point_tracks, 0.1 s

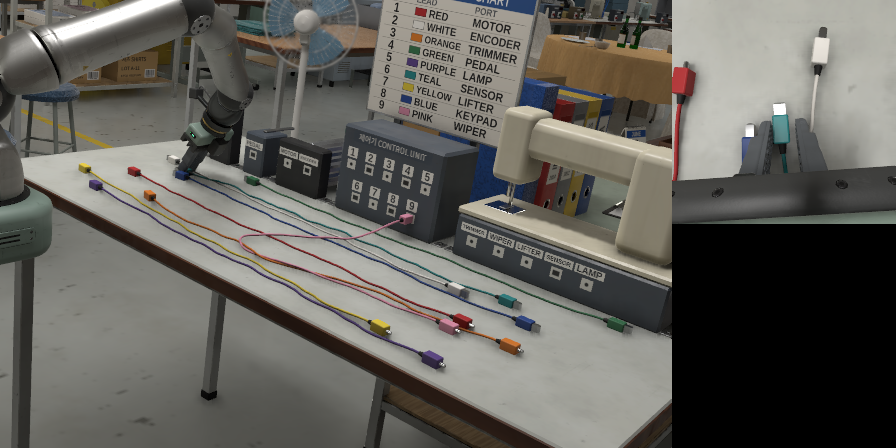R -335 -131 1937, -54 67 51, 53 -20 82, 22. Base. Camera 1364, 14 -94 -32
0: (211.9, 126.7, 1.876)
1: (181.0, 166.6, 1.920)
2: (193.4, 164.0, 1.954)
base: (0.000, 0.000, 0.000)

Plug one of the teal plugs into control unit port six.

0: (212.0, 126.8, 1.876)
1: (181.1, 166.7, 1.920)
2: (193.5, 164.1, 1.954)
